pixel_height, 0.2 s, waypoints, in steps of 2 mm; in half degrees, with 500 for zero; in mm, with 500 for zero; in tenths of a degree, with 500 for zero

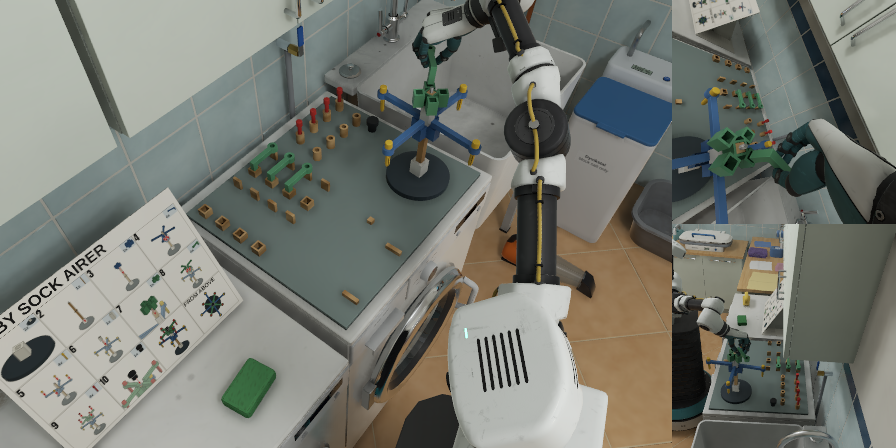R 204 727 1018, -8 95 31, -100 -8 0, 10, tips 15 33 124, 24 57 126, 6 58 126, -10 43 55, -22 41 51. Base. Camera 1901, 0 79 62, 100 0 0

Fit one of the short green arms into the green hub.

R430060585499500501490t501511497i499494498m500496498r500500500l500500500 B500500500
